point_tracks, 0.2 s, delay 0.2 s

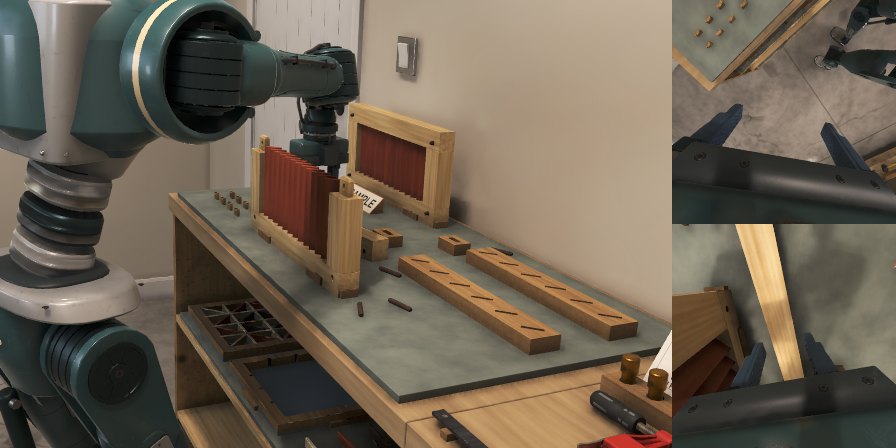R -37 -48 1645, -4 96 27, 82 -12 56, 53. L -417 -262 1627, -4 96 27, -44 23 -87, 110. Base. Camera 484, 4 -96 -27
0: (318.6, 138.6, 1.612)
1: (300.8, 200.7, 1.624)
2: (331.7, 196.7, 1.665)
10: (119.6, 25.9, 1.594)
11: (98.6, 92.0, 1.571)
12: (143.0, 86.0, 1.683)
base: (0.000, 0.000, 0.000)

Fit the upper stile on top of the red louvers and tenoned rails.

0: (318.5, 140.6, 1.613)
1: (300.6, 202.5, 1.626)
2: (331.5, 198.5, 1.667)
10: (119.6, 26.0, 1.594)
11: (98.6, 92.0, 1.571)
12: (143.0, 86.1, 1.683)
